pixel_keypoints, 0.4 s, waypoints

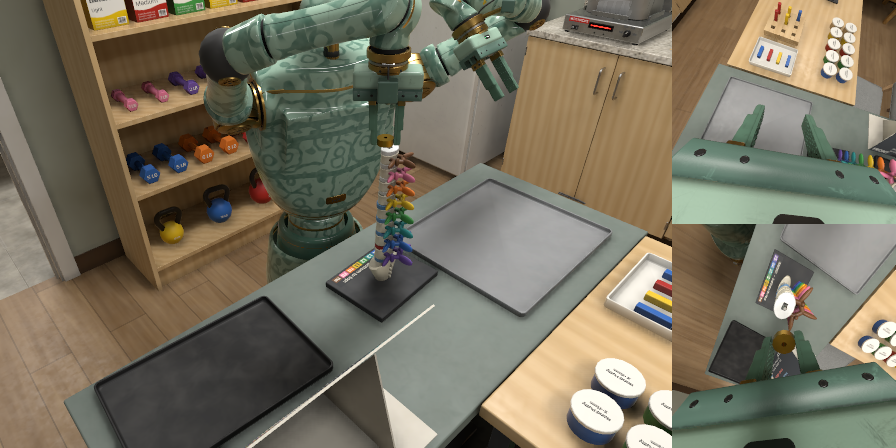R 86 -152 867, 2 82 58, 100 3 -8, 29. L 341 -272 1010, 51 86 4, -67 43 -60, 53. Base. Camera 1503, -1 -81 -58

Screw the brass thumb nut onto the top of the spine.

R556258536542357532564358533 B500500500
